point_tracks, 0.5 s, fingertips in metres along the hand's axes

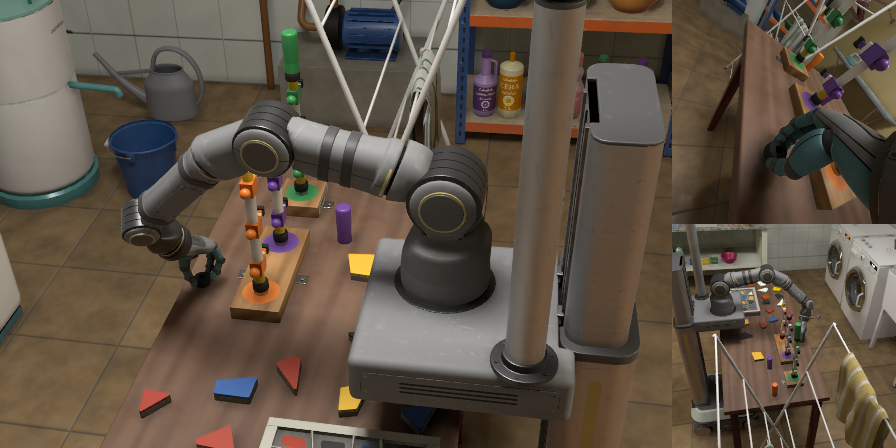R -243 96 1679, 0 79 61, 75 -41 52, 20, tips 13 23 104, 20 56 105, 5 55 105. Base. Camera 1069, -4 -81 -58
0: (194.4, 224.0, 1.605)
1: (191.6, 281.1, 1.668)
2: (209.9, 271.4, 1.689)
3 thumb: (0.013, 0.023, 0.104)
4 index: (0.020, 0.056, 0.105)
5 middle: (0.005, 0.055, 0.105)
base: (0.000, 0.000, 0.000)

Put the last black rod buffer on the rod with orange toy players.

0: (196.7, 166.0, 1.532)
1: (198.2, 226.6, 1.598)
2: (209.6, 220.3, 1.612)
3 thumb: (0.014, 0.032, 0.102)
4 index: (0.020, 0.050, 0.104)
5 middle: (0.005, 0.051, 0.103)
